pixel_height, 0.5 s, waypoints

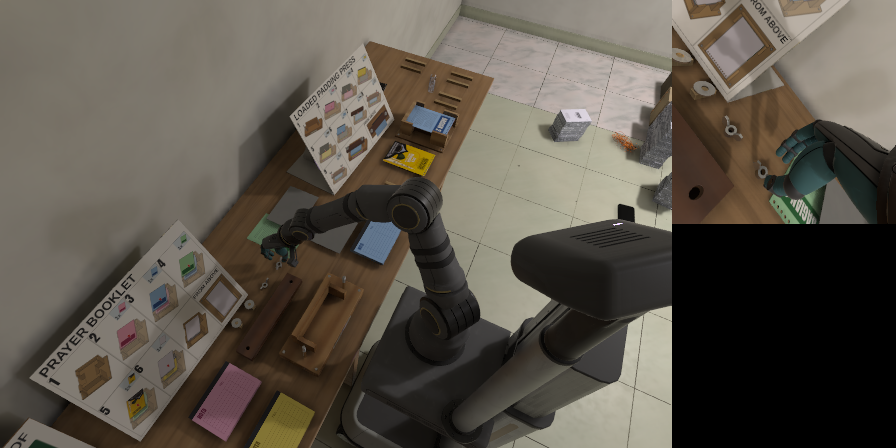R -167 1050 606, 7 100 -2, -94 7 34, 27, tips 12 19 104, 18 59 105, 4 59 105. Base. Camera 1097, 0 82 57, 100 0 0

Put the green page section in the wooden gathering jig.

R278263015499500500501t500500500i500499500m500500500 B500500500
